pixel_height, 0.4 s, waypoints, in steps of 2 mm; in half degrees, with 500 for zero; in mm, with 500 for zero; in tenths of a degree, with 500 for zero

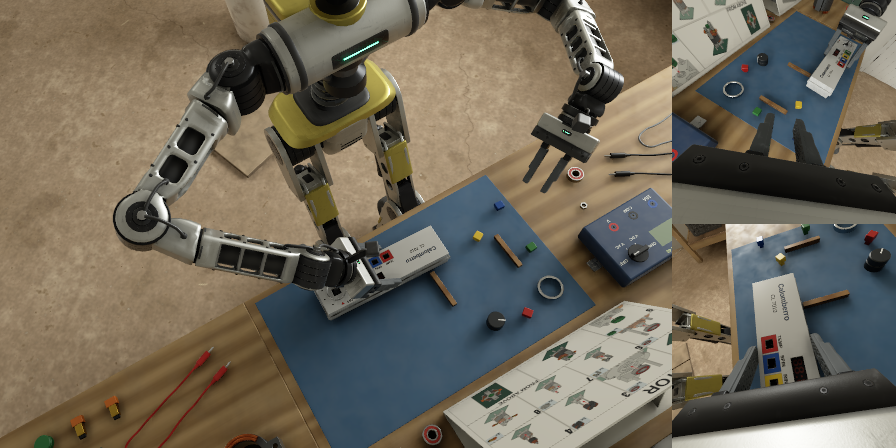R 6 1059 449, 62 72 31, 45 0 -89, 72. L 308 977 580, -49 64 -59, -77 0 64, 27. Base. Camera 1958, -8 89 46, 100 9 0

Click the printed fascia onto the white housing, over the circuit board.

R384266446500500500490 L536181491 B500500500
